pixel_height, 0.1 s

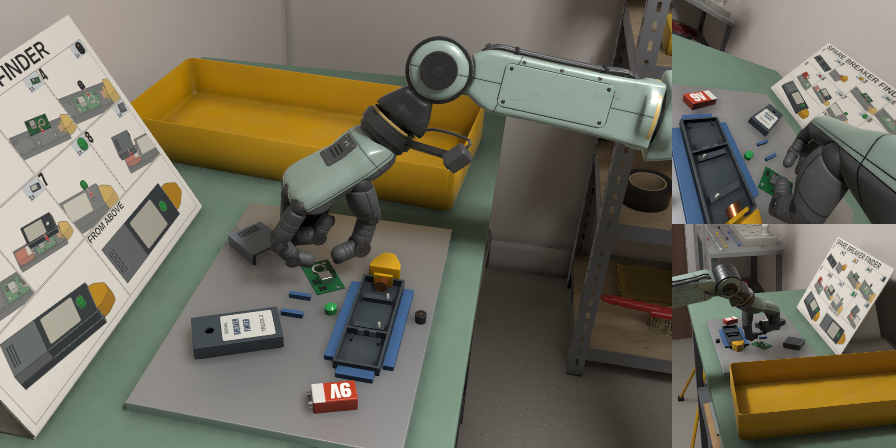R -19 562 744, -8 100 -3, -95 -8 -28, 8, tips 22 37 128, 24 76 130, 8 52 90, -13 49 80. Camera 600, 0 56 83, 100 0 0

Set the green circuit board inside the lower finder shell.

R321270026t500500500i500500500m500500500r500501500
